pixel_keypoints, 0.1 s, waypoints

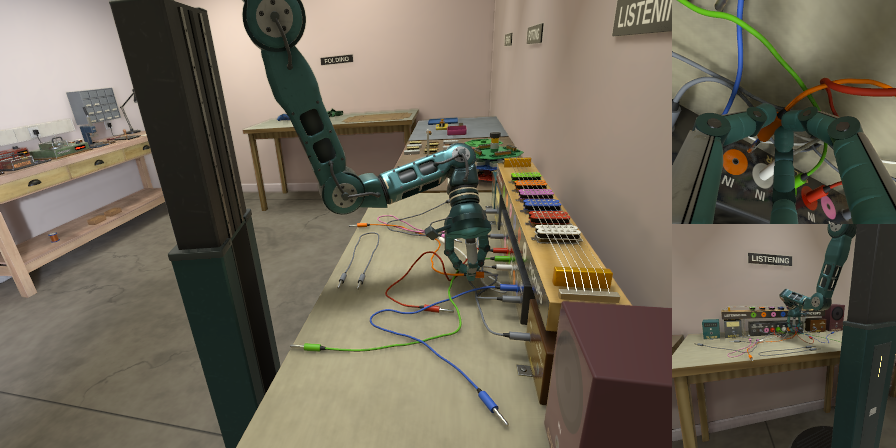R 299 103 872, 17 92 36, 12 -38 92, 6, tips 0 -17 153, 6 3 149, -8 5 150. Base. Camera 505, -10 -92 -38

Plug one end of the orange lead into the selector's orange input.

R629493500633570504630564497t500523487i484490487m520488485 B500500500
